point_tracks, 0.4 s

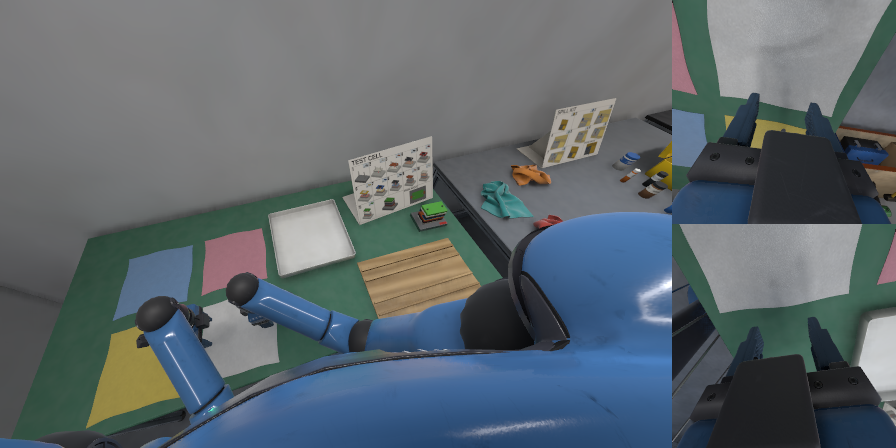R -220 284 712, 0 58 81, -30 -78 55, 60. L -395 328 680, 0 58 82, 30 78 -55, 61. Base. Head -17 54. Camera 1657, 0 -58 -81
0: (254.9, 301.1, 0.615)
1: (267.6, 325.2, 0.690)
2: (264.2, 300.1, 0.734)
10: (183.0, 322.7, 0.582)
11: (204.6, 345.6, 0.658)
12: (205.0, 317.6, 0.703)
base: (0.000, 0.000, 0.000)
head: (-0.302, 0.951)

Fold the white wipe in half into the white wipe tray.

0: (255.5, 301.0, 0.614)
1: (268.0, 325.2, 0.690)
2: (264.7, 300.1, 0.734)
10: (183.5, 322.6, 0.582)
11: (205.0, 345.6, 0.657)
12: (205.4, 317.6, 0.702)
base: (0.003, 0.028, -0.001)
head: (-0.303, 0.951)
